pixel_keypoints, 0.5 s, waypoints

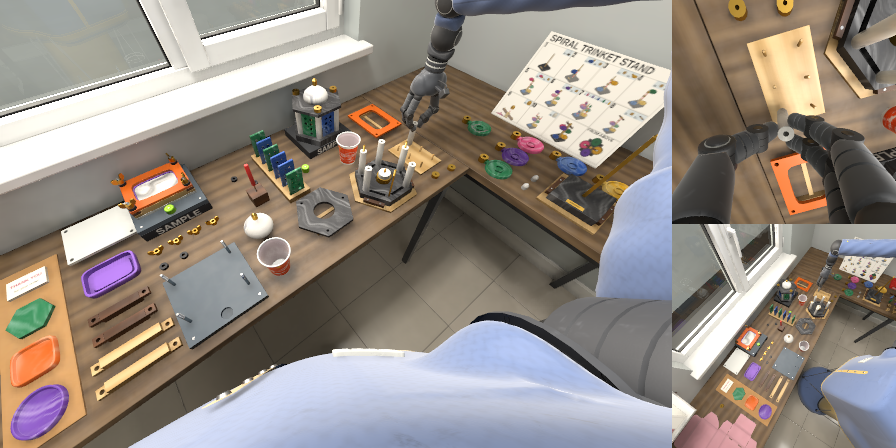R 279 -355 902, -6 58 81, -94 23 -23, 9, tips 0 -18 177, 15 14 178, -15 13 178. Base. Camera 649, 0 -56 -83

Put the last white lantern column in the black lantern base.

R593282467583335470577337472t500511495i500490497m500494497 B500500500
